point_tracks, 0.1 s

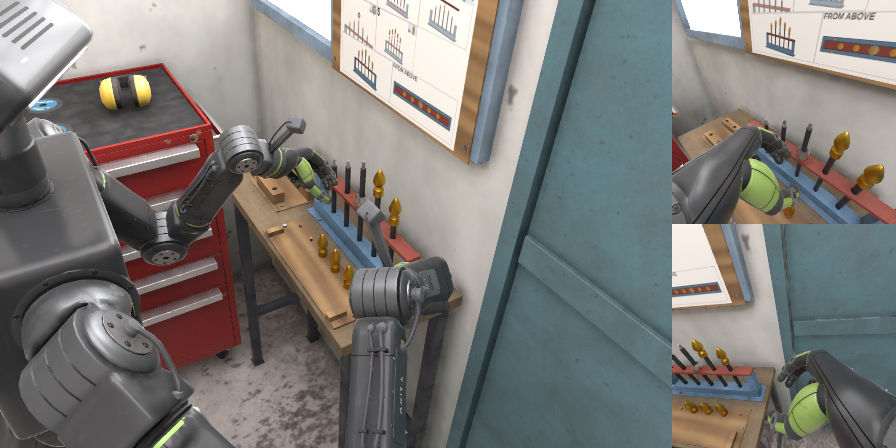R 104 85 838, -23 19 96, 95 -19 26, 40, tips 15 19 124, 24 75 125, 6 74 125, -10 40 66, -22 39 60. L -17 -68 1085, 62 66 42, -11 61 -79, 37, tips 15 -21 124, 24 -73 125, 6 -73 125, -10 -40 66, -21 -39 59. Base. Camera 818, 1 -79 -61
0: (434.7, 270.4, 0.723)
1: (384.9, 282.9, 0.830)
2: (420.9, 274.4, 0.846)
3: (0.015, 0.019, 0.124)
4: (0.024, 0.075, 0.125)
5: (0.006, 0.074, 0.125)
6: (-0.010, 0.040, 0.066)
7: (-0.022, 0.039, 0.060)
10: (286.5, 145.4, 1.034)
11: (324.6, 197.1, 1.062)
12: (328.2, 181.0, 1.107)
13: (0.015, -0.021, 0.124)
14: (0.024, -0.073, 0.125)
15: (0.006, -0.073, 0.125)
16: (-0.010, -0.040, 0.066)
17: (-0.021, -0.039, 0.059)
base: (0.000, 0.000, 0.000)

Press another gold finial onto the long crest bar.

0: (435.0, 270.7, 0.723)
1: (385.0, 283.1, 0.830)
2: (421.4, 274.6, 0.846)
3: (0.016, 0.019, 0.124)
7: (-0.021, 0.039, 0.060)
10: (277.7, 160.8, 1.072)
11: (314.6, 210.5, 1.100)
12: (318.7, 194.4, 1.145)
